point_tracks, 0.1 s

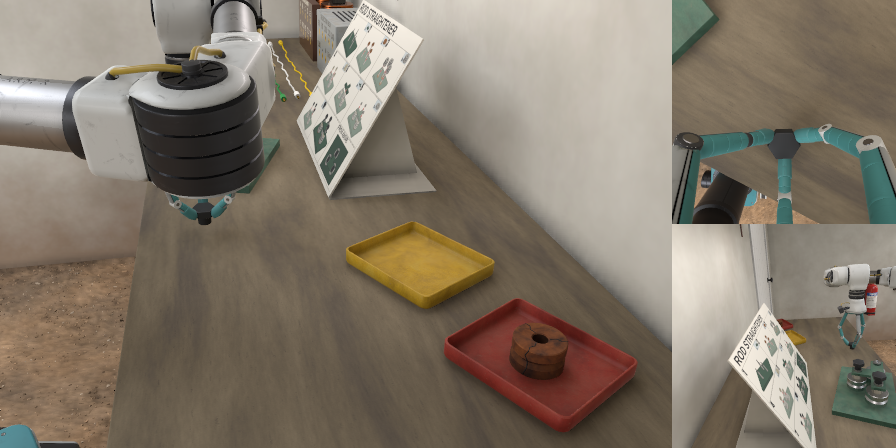R -199 -23 962, 0 89 46, 23 45 -86, 23, tips 0 -18 197, 15 10 198, -16 10 198. Base. Camera 465, 0 -89 -46
0: (194.8, 131.8, 0.907)
1: (202.2, 201.6, 0.981)
2: (203.5, 214.0, 0.943)
3: (0.000, -0.018, 0.197)
4: (0.015, 0.010, 0.198)
5: (-0.016, 0.010, 0.198)
base: (0.000, 0.000, 0.000)

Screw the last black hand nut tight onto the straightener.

0: (192.7, 110.2, 0.935)
1: (189.2, 178.8, 1.012)
2: (212.2, 191.5, 0.969)
3: (0.000, 0.016, 0.183)
4: (-0.031, -0.018, 0.170)
5: (0.030, -0.018, 0.170)
